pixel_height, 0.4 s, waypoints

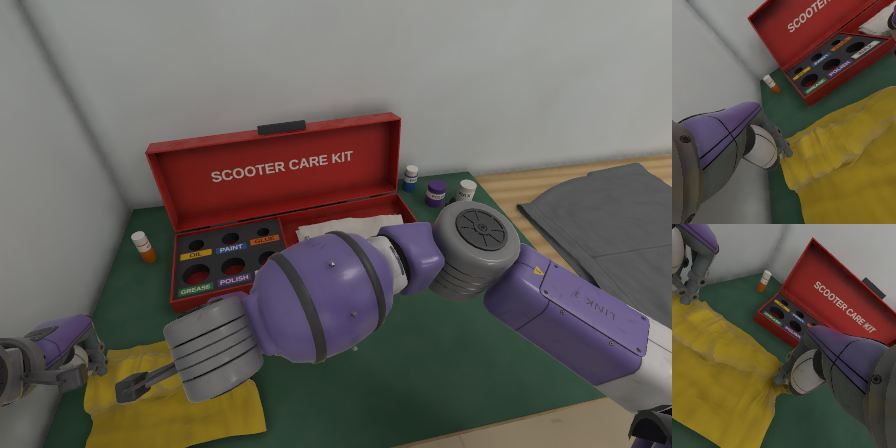R -150 475 239, 0 100 0, -29 0 96, 0, tips 11 51 118, 20 41 122, 2 59 125, -13 47 122. L -335 477 209, 0 100 -1, 29 -1 -96, 0, tips 12 -53 118, 20 -43 123, 5 -58 127, -12 -47 121. Base. Camera 550, 0 68 73, 100 0 0

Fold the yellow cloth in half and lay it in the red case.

R235332116500500500500t508524485i498482489m502486493r500501500 L091354115501500500500t507476485i498518489m500516492r500500500 B500500500
